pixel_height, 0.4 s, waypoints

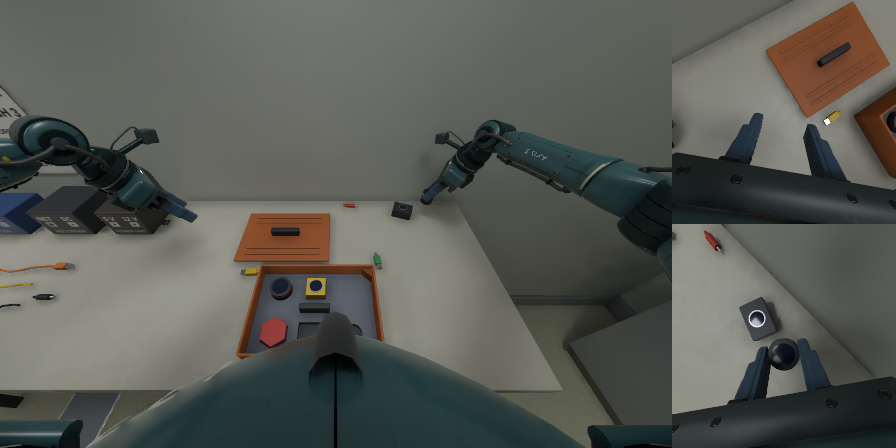R 275 409 523, -34 91 22, 53 0 85, 33. L -333 331 364, 31 90 30, 72 -1 -69, 49. Base. Head 0 46. Camera 496, 0 72 70, 100 0 0

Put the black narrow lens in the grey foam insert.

R426192133498485498489 L183209165 E501499
